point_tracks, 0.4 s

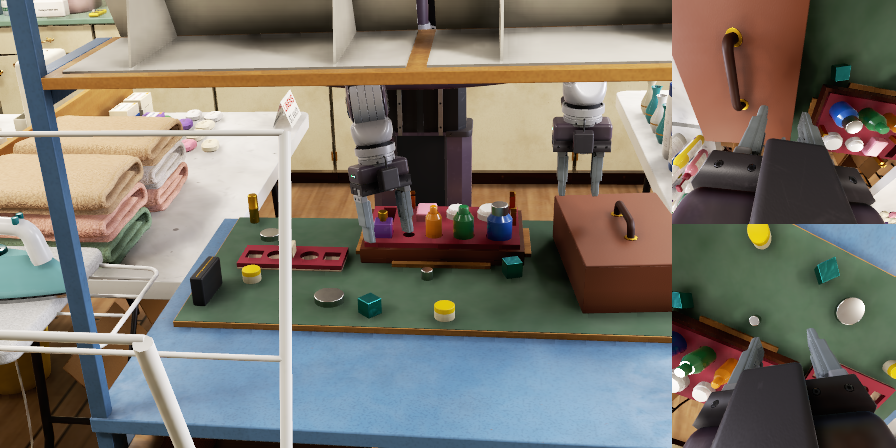R 91 11 1545, 17 96 22, -91 24 -35, 64. L 425 -65 1551, 5 91 41, -98 -2 18, 45. Base. Camera 750, -6 -91 -40
0: (376.2, 162.1, 1.519)
1: (408.0, 223.3, 1.560)
2: (365.7, 234.9, 1.531)
10: (581.4, 120.7, 1.502)
11: (558.3, 185.9, 1.556)
12: (596.4, 186.4, 1.545)
base: (0.000, 0.000, 0.000)

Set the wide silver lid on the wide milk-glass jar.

0: (336.9, 191.0, 1.489)
1: (368.0, 255.2, 1.525)
2: (320.8, 263.1, 1.509)
10: (581.3, 120.6, 1.502)
11: (558.3, 185.9, 1.556)
12: (596.4, 186.4, 1.545)
